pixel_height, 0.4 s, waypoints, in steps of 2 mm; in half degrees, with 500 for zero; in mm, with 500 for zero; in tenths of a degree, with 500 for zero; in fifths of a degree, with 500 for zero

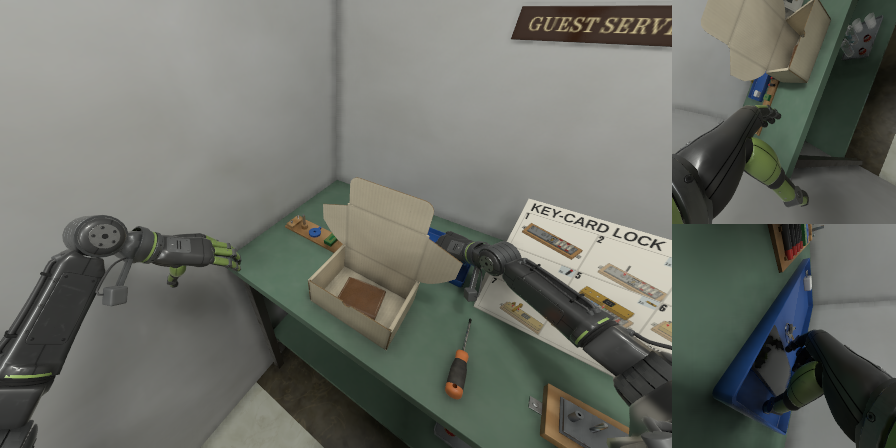R 346 585 544, 36 76 54, -82 -2 58, 60, tips 15 -4 124, 15 98 125, 6 44 74, -10 40 66, -22 39 59. L -297 467 372, -9 96 25, -93 1 -37, 96, tips 15 21 118, 21 -114 119, 4 -115 120, -12 -115 117, -27 -107 100. Base. Head -12 40. Camera 1454, 0 64 76, 100 0 0

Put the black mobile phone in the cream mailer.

R445256431500500500501t500500500i500500501m500500500r500499500l500500500 L206274494500500500500t500500500i500500500m500500500l500497498 B500500500
